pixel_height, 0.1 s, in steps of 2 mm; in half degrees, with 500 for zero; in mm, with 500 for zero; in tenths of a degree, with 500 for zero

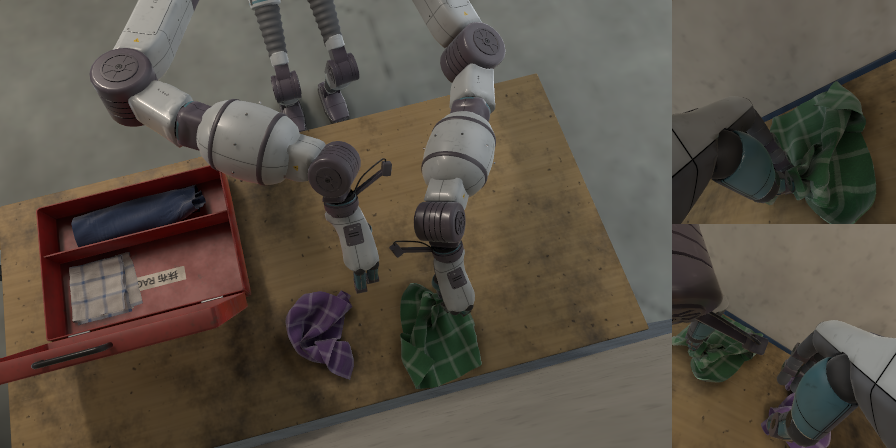R 17 1050 234, 1 100 -9, 22 -9 -97, 40, tips 21 28 154, 30 88 155, 6 88 154. L 214 1173 171, 4 100 -6, -45 7 89, 0, tips 20 -47 154, 28 -64 155, 5 -62 155. Base. Camera 2020, -3 96 29, 100 4 0

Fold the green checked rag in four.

R361262485500500500501t500500500i500500500m500500500 Lt505463484i501525489m501510495
